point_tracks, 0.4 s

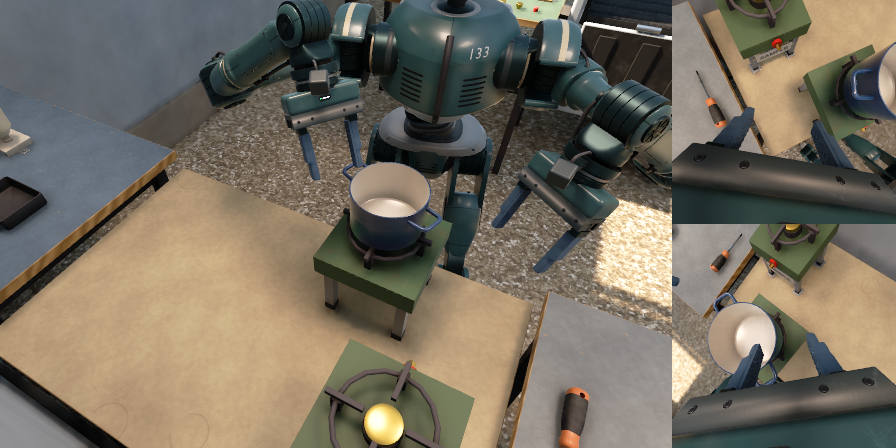R 0 -93 671, 22 90 37, -93 31 -21, 61. L 268 26 614, -36 74 57, -42 -68 61, 80. Base. Camera 803, -2 -67 -74
0: (317.2, 87.0, 0.626)
1: (358.3, 157.4, 0.680)
2: (310.9, 171.8, 0.663)
10: (577.4, 174.1, 0.545)
11: (498.0, 217.5, 0.644)
12: (545.2, 266.1, 0.584)
base: (0.000, 0.000, 0.000)

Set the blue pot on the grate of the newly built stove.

0: (282.0, 52.6, 0.611)
1: (341.3, 123.3, 0.669)
2: (261.9, 145.8, 0.641)
10: (577.1, 174.3, 0.545)
11: (497.7, 217.7, 0.644)
12: (544.9, 266.3, 0.584)
